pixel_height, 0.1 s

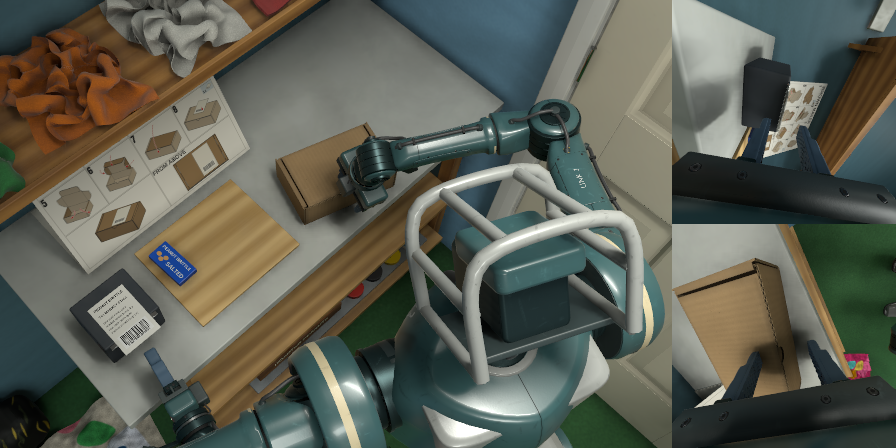R 70 1292 766, -15 95 27, 45 31 -84, 62. L -277 1283 413, -56 0 83, 0 -100 0, 36. Base. Camera 1360, 3 88 47, 100 -3 0

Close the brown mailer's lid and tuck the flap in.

R351191064500500500499 L154359077500500500500 B500500500
